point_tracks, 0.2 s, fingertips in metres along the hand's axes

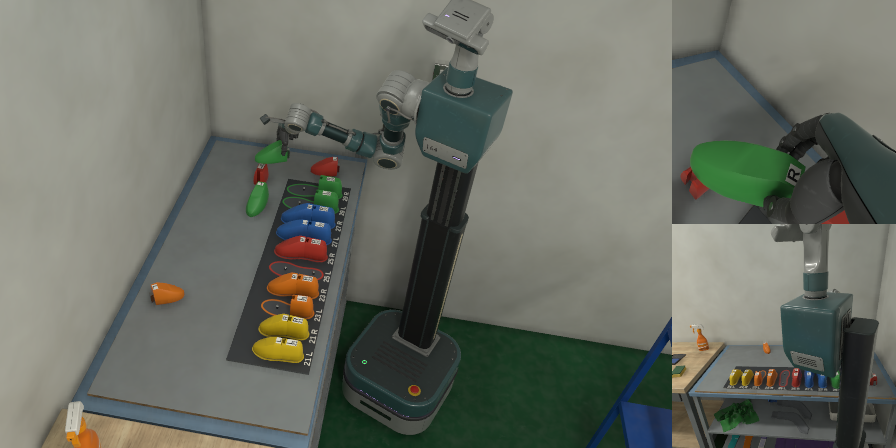R -186 -266 2265, -17 73 66, -16 -68 71, 38, tips 14 20 124, 24 73 126, 6 72 125, -10 43 56, -22 42 51. Base. Camera 1519, 7 -73 -68
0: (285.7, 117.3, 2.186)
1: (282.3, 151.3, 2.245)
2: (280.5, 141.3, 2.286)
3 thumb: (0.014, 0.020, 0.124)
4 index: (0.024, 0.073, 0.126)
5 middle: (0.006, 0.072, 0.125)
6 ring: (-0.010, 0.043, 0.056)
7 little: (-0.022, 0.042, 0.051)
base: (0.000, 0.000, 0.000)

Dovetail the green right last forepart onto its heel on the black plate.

0: (290.0, 123.0, 2.179)
1: (285.9, 155.8, 2.242)
2: (284.0, 148.3, 2.273)
3 thumb: (0.017, 0.055, 0.112)
4 index: (0.021, 0.054, 0.121)
5 middle: (0.005, 0.054, 0.119)
7 little: (-0.021, 0.041, 0.052)
